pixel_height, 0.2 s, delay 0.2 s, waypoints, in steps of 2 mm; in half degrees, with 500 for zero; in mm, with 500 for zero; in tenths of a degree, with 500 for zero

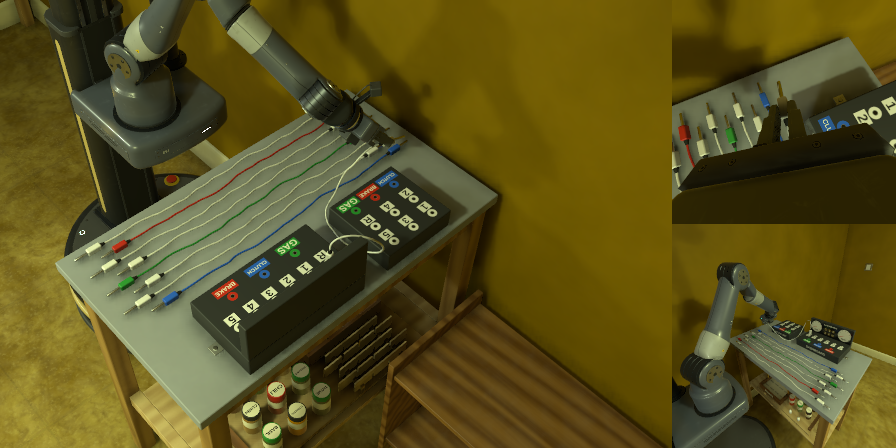R 135 1249 1339, 63 73 26, 53 -16 -83, 13. Base. Camera 2144, 2 75 66, 100 -2 0

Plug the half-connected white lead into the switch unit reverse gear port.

R381126474463470514487 B500501500
